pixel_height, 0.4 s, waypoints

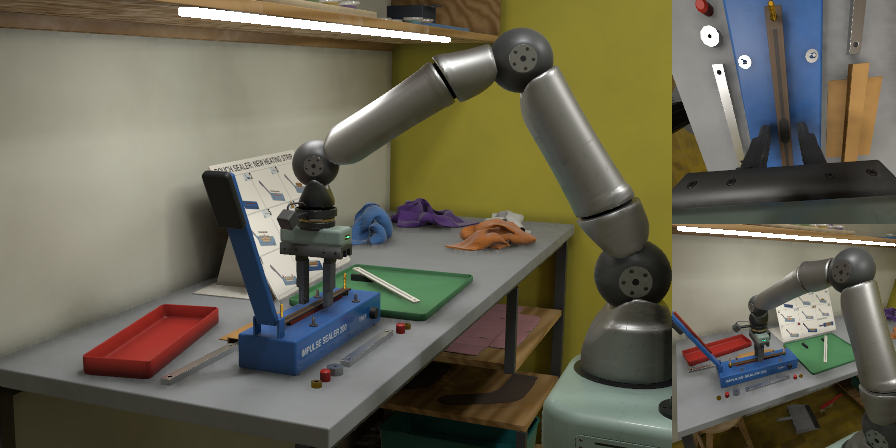R -31 371 1468, 0 100 0, -91 0 41, 33. Camera 452, 0 17 99, 100 -1 0

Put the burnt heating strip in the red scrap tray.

R315298078500500500500
